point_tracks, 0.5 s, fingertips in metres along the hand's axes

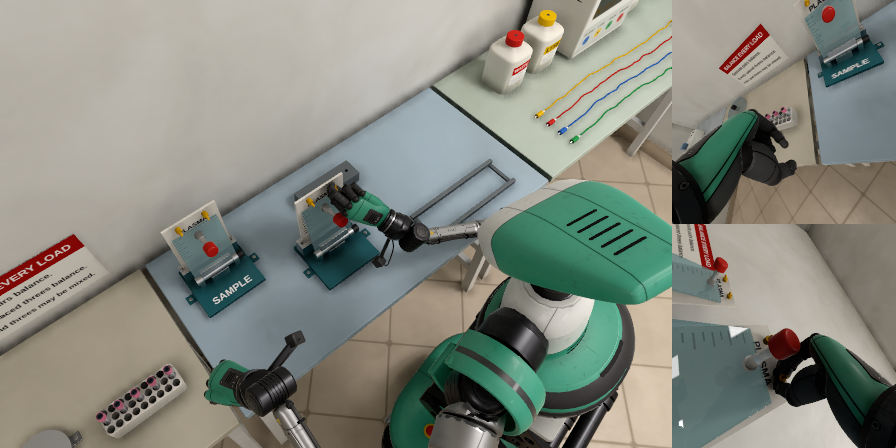R -3 -83 1212, -62 -65 44, -58 -1 -81, 4, tips 15 35 124, 24 52 125, 6 58 125, -10 42 56, -22 41 51. L -189 322 987, -2 58 81, 88 40 -27, 10, tips 15 -29 125, 15 -65 125, 7 -43 74, -10 -41 66, -22 -39 60. Base. Camera 1201, -3 -53 -85
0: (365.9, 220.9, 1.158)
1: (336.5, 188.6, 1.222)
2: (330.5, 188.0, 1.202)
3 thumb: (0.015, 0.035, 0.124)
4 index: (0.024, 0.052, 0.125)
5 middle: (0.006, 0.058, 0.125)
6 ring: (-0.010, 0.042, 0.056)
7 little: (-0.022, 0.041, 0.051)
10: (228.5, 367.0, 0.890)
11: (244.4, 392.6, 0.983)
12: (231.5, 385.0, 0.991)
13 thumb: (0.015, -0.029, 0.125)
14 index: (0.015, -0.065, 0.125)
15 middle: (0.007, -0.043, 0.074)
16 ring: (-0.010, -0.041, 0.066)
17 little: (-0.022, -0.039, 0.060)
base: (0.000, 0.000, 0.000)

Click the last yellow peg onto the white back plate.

0: (365.1, 220.0, 1.162)
1: (335.3, 187.8, 1.223)
2: (330.4, 187.2, 1.207)
3 thumb: (0.016, 0.045, 0.122)
4 index: (0.023, 0.049, 0.124)
5 middle: (0.006, 0.054, 0.124)
7 little: (-0.022, 0.042, 0.051)
10: (226.9, 365.3, 0.893)
11: (243.0, 391.2, 0.986)
12: (230.3, 383.7, 0.994)
13 thumb: (0.015, -0.029, 0.124)
15 middle: (0.007, -0.044, 0.074)
17 little: (-0.021, -0.039, 0.060)
base: (0.001, 0.000, 0.000)
